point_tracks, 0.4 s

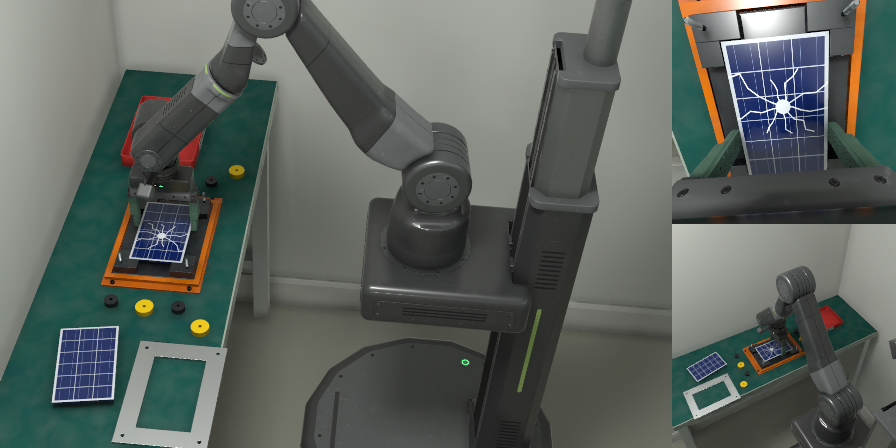R -321 -6 1974, -4 74 67, -100 -8 3, 97. Base. Camera 1376, 4 -74 -68
0: (160.0, 170.6, 1.893)
1: (195.6, 222.2, 1.972)
2: (134.0, 217.2, 1.975)
base: (0.000, 0.000, 0.000)

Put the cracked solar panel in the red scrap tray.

0: (159.3, 161.0, 1.878)
1: (194.0, 213.3, 1.957)
2: (134.4, 208.4, 1.960)
